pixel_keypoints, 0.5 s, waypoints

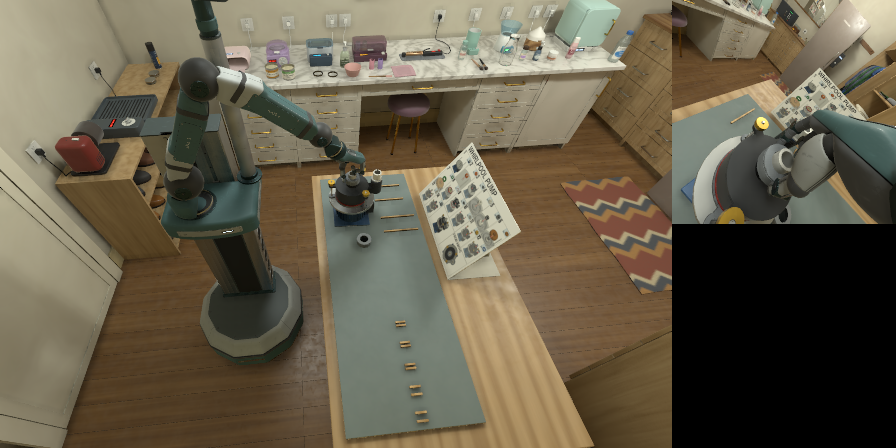R 60 -174 1197, 1 63 78, 97 -18 14, 30, tips 5 15 125, 25 74 126, 6 45 69. Base. Camera 1921, 0 -63 -78

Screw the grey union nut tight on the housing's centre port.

R517387499508429499523425500t514496500i488505500m500500500 B500500500
